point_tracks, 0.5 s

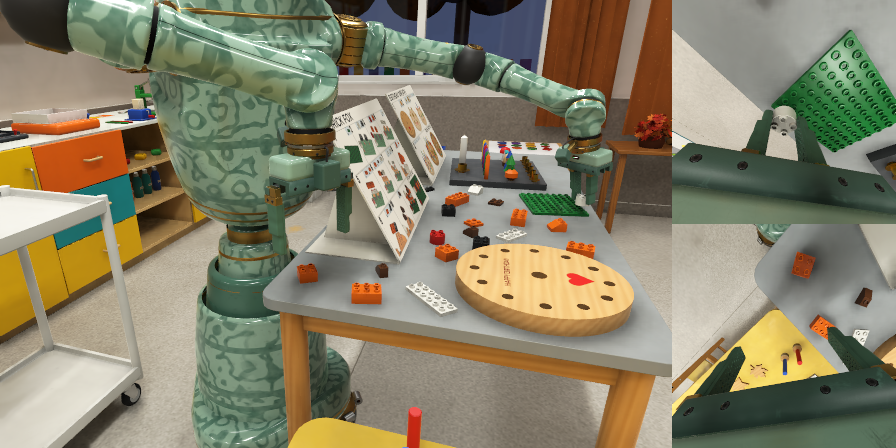R -34 15 660, 1 94 35, 74 -24 63, 110. L 592 -65 1074, 21 89 41, -35 -33 88, 30. Base. Camera 1110, -1 -94 -35
0: (309.5, 152.1, 0.618)
1: (275.8, 245.1, 0.619)
2: (344.2, 222.3, 0.700)
10: (583.3, 147.8, 1.024)
11: (573.7, 192.8, 1.096)
12: (591.2, 198.6, 1.052)
base: (0.000, 0.000, 0.000)

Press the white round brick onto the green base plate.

0: (309.5, 152.1, 0.618)
1: (275.7, 245.1, 0.619)
2: (344.2, 222.3, 0.700)
10: (581.5, 150.7, 1.028)
11: (573.8, 196.0, 1.095)
12: (587.8, 200.7, 1.059)
